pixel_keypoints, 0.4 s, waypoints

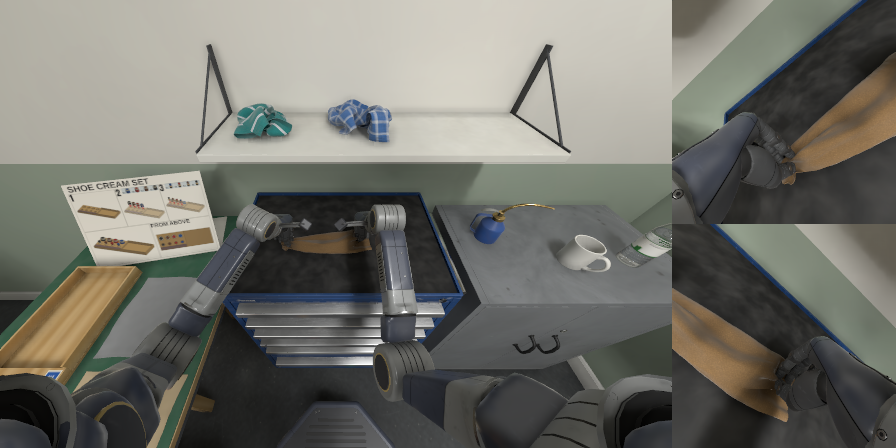R 79 46 739, -3 68 74, -14 -73 67, 0, tips 16 44 121, 21 58 125, 5 55 124, -12 53 122, -28 55 109. L -154 54 733, 3 68 74, -1 74 -68, 0, tips 15 -35 125, 22 -51 126, 4 -50 125, -13 -47 122, -27 -49 110. Base. Head 0 46. Camera 1549, 0 -70 -72

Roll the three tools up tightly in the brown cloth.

R528477479524518486523511486t500508497i499492497m500498499r500500500l500500500 L443480477451520489452515480t502480493i498512495m501504498r500499500l500500500 B500500500
